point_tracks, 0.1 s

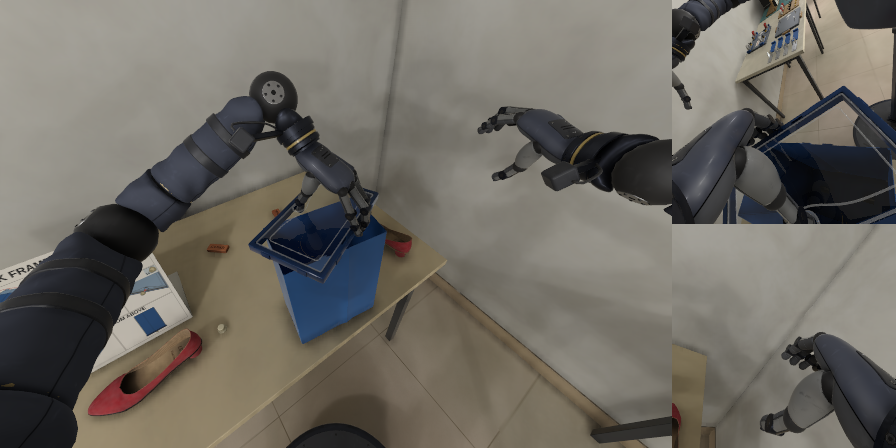R 300 -139 478, -16 10 98, -19 -98 6, 79, tips 15 0 124, 21 94 125, 4 94 126, -13 94 122, -28 95 107. L -9 -9 469, 1 75 66, -89 -30 35, 96, tips 15 21 118, 21 -106 124, 4 -105 125, -12 -105 122, -27 -99 105. Base. Head 0 45. Camera 695, 0 -71 -71
0: (556.4, 119.1, 0.361)
1: (497.6, 175.7, 0.475)
2: (485.6, 126.2, 0.482)
3: (0.015, 0.000, 0.124)
4: (0.021, 0.094, 0.125)
5: (0.004, 0.094, 0.126)
6: (-0.013, 0.094, 0.122)
7: (-0.028, 0.095, 0.107)
10: (328.4, 159.6, 0.390)
11: (304.1, 209.7, 0.490)
12: (358.3, 227.8, 0.449)
13: (0.015, 0.021, 0.118)
14: (0.021, -0.106, 0.124)
15: (0.004, -0.105, 0.125)
16: (-0.012, -0.105, 0.122)
17: (-0.027, -0.099, 0.105)
base: (0.000, 0.000, 0.000)
head: (0.000, 0.786)

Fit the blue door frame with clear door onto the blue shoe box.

0: (556.5, 119.1, 0.361)
1: (497.7, 175.6, 0.475)
2: (485.6, 126.2, 0.481)
7: (-0.028, 0.095, 0.108)
10: (329.0, 161.3, 0.393)
11: (306.3, 208.3, 0.497)
12: (355.4, 232.0, 0.446)
13: (0.014, 0.016, 0.120)
14: (0.021, -0.101, 0.126)
15: (0.004, -0.102, 0.126)
16: (-0.012, -0.101, 0.122)
17: (-0.028, -0.100, 0.105)
head: (0.002, 0.786)
